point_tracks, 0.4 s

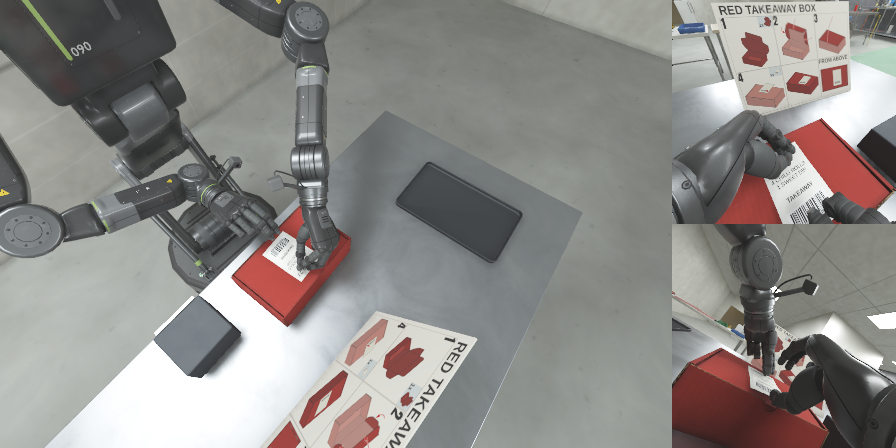R -152 20 715, 66 70 27, 44 -7 -90, 39, tips 15 19 124, 24 74 125, 6 74 125, -10 40 66, -22 40 59. L -74 88 700, -43 74 52, -67 -65 36, 0, tips 15 -42 122, 24 -49 125, 6 -50 125, -10 -41 60, -22 -40 55. Base. Camera 747, 0 -48 -87
0: (228.6, 193.6, 0.683)
1: (265.0, 232.6, 0.742)
2: (271.6, 231.4, 0.689)
3: (0.015, 0.019, 0.124)
4: (0.024, 0.074, 0.125)
5: (0.006, 0.074, 0.125)
6: (-0.010, 0.040, 0.066)
7: (-0.022, 0.040, 0.059)
10: (323.7, 222.9, 0.637)
11: (298.8, 259.6, 0.704)
12: (304.5, 265.8, 0.696)
13: (0.015, -0.042, 0.122)
14: (0.024, -0.049, 0.125)
15: (0.006, -0.050, 0.125)
16: (-0.010, -0.041, 0.060)
17: (-0.022, -0.040, 0.055)
base: (0.000, 0.000, 0.000)

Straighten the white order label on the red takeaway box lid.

0: (221.1, 193.8, 0.679)
1: (258.3, 232.9, 0.738)
2: (264.3, 231.8, 0.685)
3: (0.015, 0.020, 0.124)
4: (0.024, 0.073, 0.125)
7: (-0.021, 0.039, 0.059)
10: (323.4, 223.4, 0.641)
11: (298.6, 259.6, 0.707)
12: (304.3, 265.8, 0.700)
13: (0.017, -0.044, 0.122)
14: (0.023, -0.049, 0.125)
15: (0.006, -0.049, 0.125)
17: (-0.021, -0.041, 0.055)
